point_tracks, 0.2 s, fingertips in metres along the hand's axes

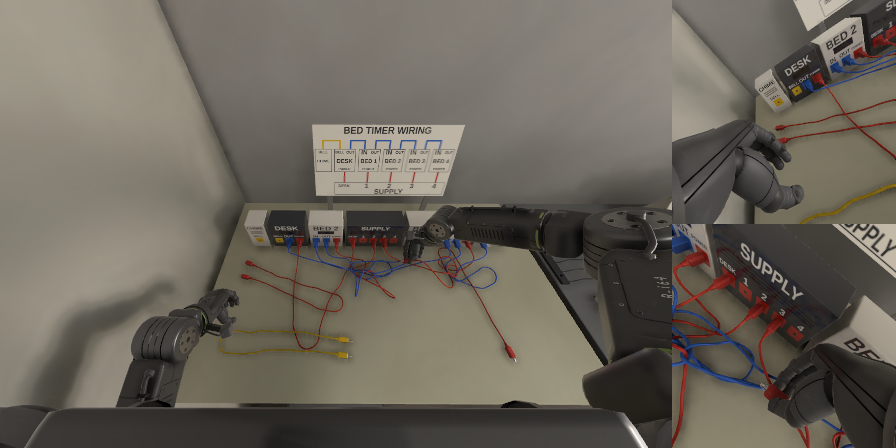R 237 114 724, -11 91 41, -6 -42 91, 8, tips 14 30 104, 19 52 106, 4 51 105, -11 46 102, -23 47 92. L -261 222 571, 14 61 78, 17 76 -63, 28, tips 13 -19 104, 17 -60 105, 3 -59 105, -11 -60 102, -23 -62 91. Base. Head 0 50. Camera 702, 0 -64 -77
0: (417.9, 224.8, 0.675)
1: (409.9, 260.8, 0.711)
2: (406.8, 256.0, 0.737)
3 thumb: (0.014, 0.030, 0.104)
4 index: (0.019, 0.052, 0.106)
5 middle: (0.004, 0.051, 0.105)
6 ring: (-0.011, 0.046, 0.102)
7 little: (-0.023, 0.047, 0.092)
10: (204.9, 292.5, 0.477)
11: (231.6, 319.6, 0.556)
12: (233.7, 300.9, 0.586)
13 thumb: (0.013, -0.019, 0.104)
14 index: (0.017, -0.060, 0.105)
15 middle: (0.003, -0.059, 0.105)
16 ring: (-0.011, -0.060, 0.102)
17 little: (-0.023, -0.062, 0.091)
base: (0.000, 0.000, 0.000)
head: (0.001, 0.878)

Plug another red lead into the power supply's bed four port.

0: (420.1, 224.5, 0.672)
1: (403.1, 256.0, 0.725)
2: (403.7, 252.7, 0.742)
3 thumb: (0.016, 0.057, 0.091)
4 index: (0.017, 0.036, 0.099)
5 middle: (0.004, 0.043, 0.102)
6 ring: (-0.010, 0.043, 0.100)
10: (204.9, 292.5, 0.477)
11: (231.6, 319.5, 0.556)
12: (233.7, 300.8, 0.586)
head: (0.000, 0.878)
